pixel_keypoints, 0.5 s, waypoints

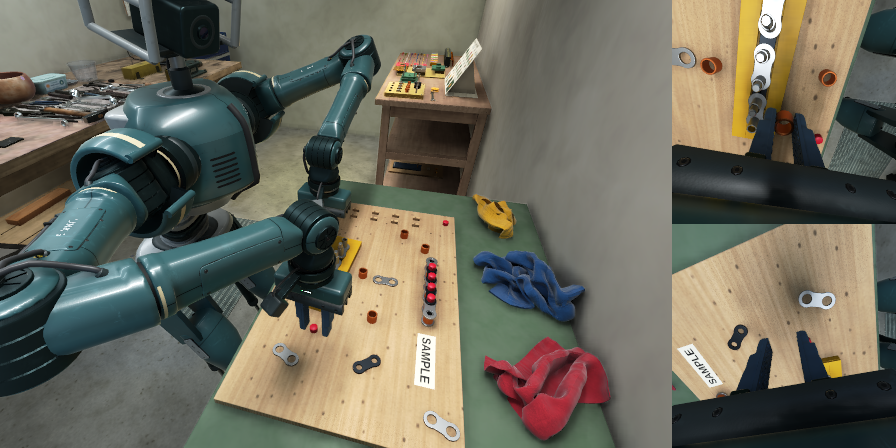R -35 171 579, 0 80 60, -94 -21 28, 30. L -26 24 811, -1 81 59, -94 -21 28, 20. Base. Camera 1444, 1 -81 -59

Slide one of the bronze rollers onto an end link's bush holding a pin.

R476573500 L504452497499515494508518500 B500500500
